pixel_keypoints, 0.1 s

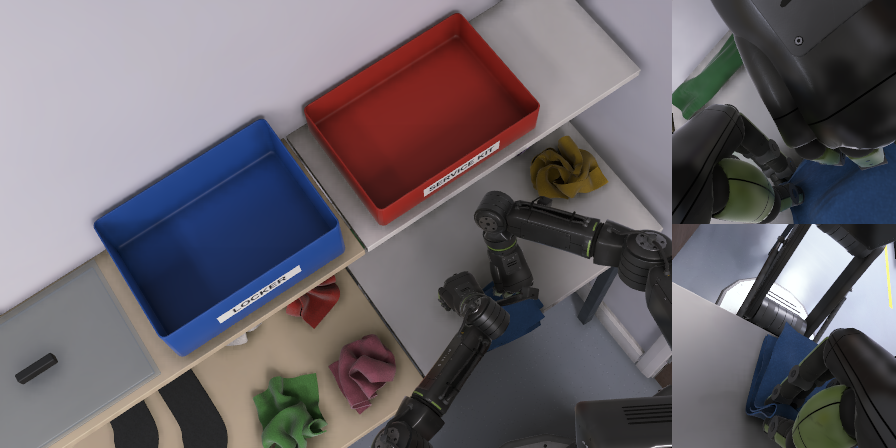R 369 117 1975, 5 27 96, 39 88 -27, 0, tips 15 32 123, 21 47 124, 6 46 125, -13 47 122, -27 50 109. L 273 163 1970, 10 41 91, 39 82 -42, 0, tips 15 -37 126, 21 -51 126, 6 -52 126, -12 -46 122, -28 -49 110. Base. Camera 1932, -10 -37 -92

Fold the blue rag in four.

R676544505668561505672573504t504531487i498482491m499492494r500500500l500500500 L623564507626607505622595505t505460480i497522490m499512494r500499500l500500500 B500500500
